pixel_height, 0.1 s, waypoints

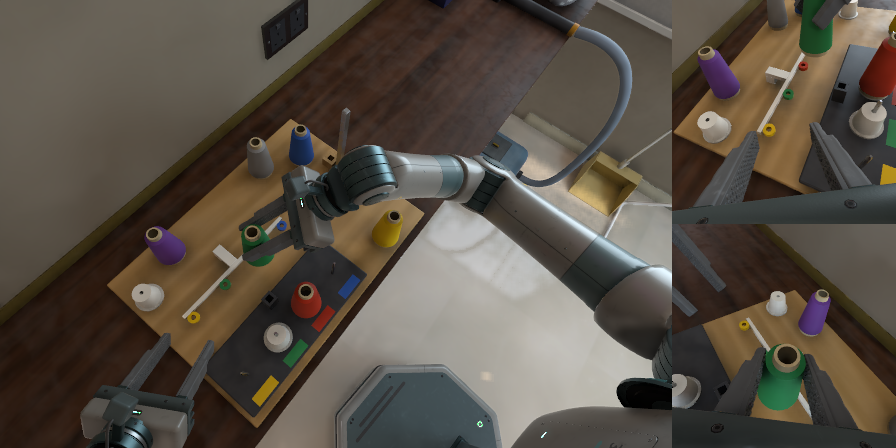R -113 632 240, -73 67 -15, -21 -1 98, 45. L -209 676 64, 12 69 72, 99 -1 -15, 64. Base. Camera 791, 6 91 40, 100 -6 0

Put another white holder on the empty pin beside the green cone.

R254291175499459500490 L145315106498477500500 B501501500
